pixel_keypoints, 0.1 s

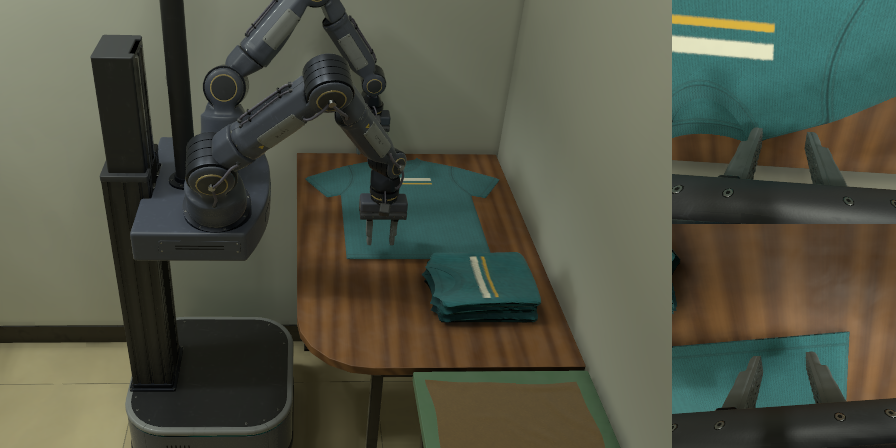R 109 38 1909, -3 82 57, -100 0 -5, 44. L 93 -217 2271, -4 80 60, -100 -1 -5, 44. Base. Camera 1163, 3 -82 -57

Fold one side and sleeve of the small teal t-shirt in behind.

R546469506555530505530530505 L532343505519396505540397505 B500500500
